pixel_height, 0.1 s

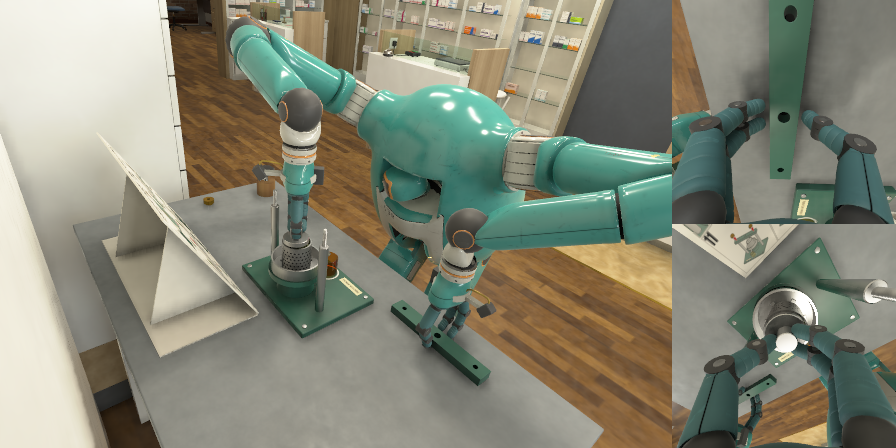R -43 432 684, 0 100 -1, -4 1 100, 13, tips 0 -15 144, 12 16 146, -12 15 146. L 240 568 560, 0 100 0, -79 0 -61, 40, tips 0 29 146, 12 -28 147, -12 -29 147. Base. Camera 590, 4 52 85, 100 -8 0

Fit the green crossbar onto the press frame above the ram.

R296231152500500500487t500521490i500482492m500484493 L436334018500500500491t500494500i500505500m500505500 B500500500
